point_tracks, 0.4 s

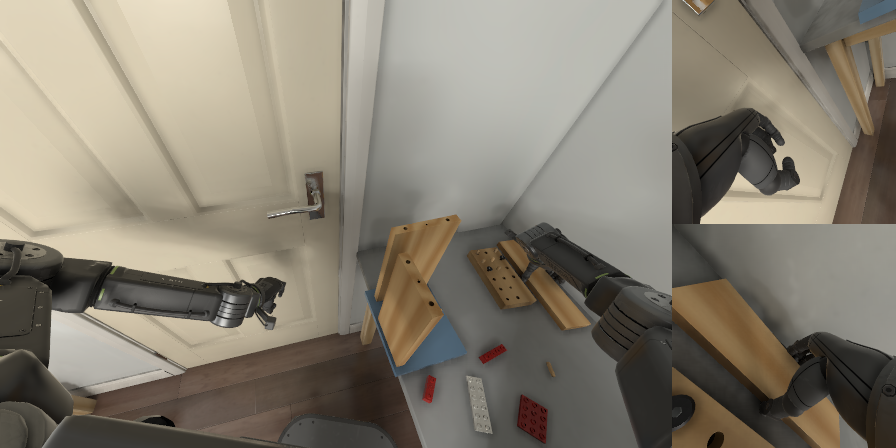R 586 157 711, 4 79 62, 98 -14 11, 67, tips 14 3 104, 17 85 105, 3 81 105, -10 81 102, -24 80 90. L -162 214 670, 0 67 74, -36 69 -63, 10, tips 14 -24 90, 14 -56 92, 6 -36 63, -8 -33 56, -18 -33 50. Base. Camera 1400, 0 -68 -73
0: (556.6, 246.8, 0.637)
1: (521.7, 278.9, 0.706)
2: (548.3, 274.0, 0.716)
3: (0.014, 0.003, 0.104)
4: (0.017, 0.085, 0.105)
5: (0.003, 0.081, 0.105)
6: (-0.010, 0.081, 0.102)
7: (-0.024, 0.080, 0.090)
10: (267.1, 278.7, 0.581)
11: (273.3, 305.5, 0.660)
12: (278.8, 295.9, 0.679)
13: (0.014, -0.024, 0.090)
14: (0.014, -0.056, 0.092)
15: (0.006, -0.036, 0.063)
16: (-0.008, -0.033, 0.056)
17: (-0.018, -0.033, 0.050)
base: (0.000, 0.000, 0.000)

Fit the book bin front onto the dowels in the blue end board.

0: (566.3, 238.0, 0.610)
1: (532.0, 271.8, 0.680)
2: (553.8, 267.8, 0.688)
3: (0.016, 0.048, 0.092)
4: (0.016, 0.062, 0.108)
5: (0.004, 0.064, 0.103)
6: (-0.010, 0.073, 0.103)
7: (-0.024, 0.078, 0.091)
10: (267.2, 278.6, 0.581)
11: (273.5, 305.4, 0.660)
12: (278.9, 295.9, 0.679)
17: (-0.017, -0.033, 0.050)
